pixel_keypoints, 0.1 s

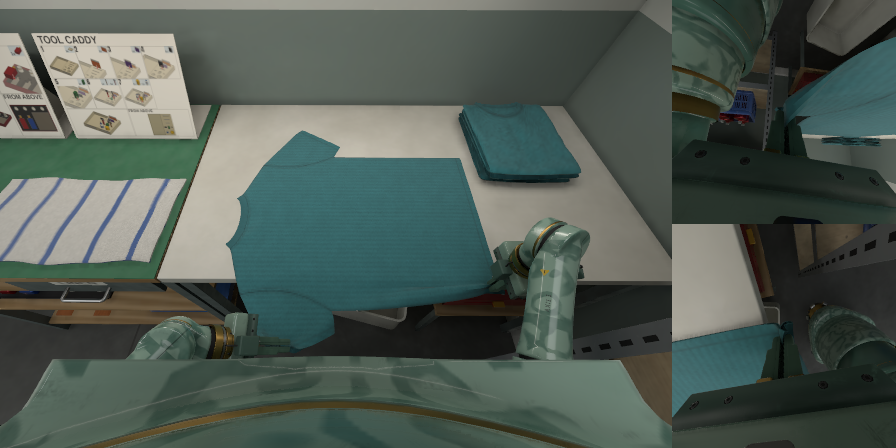R 375 145 638, 0 53 85, 1 85 -53, 3. L -110 252 559, 74 28 61, 0 -91 41, 3. Base. Head 0 58. Camera 1445, 0 -53 -85

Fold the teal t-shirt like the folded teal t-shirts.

R687565493656590491658600497 L388682497446678493445691497 B500500500
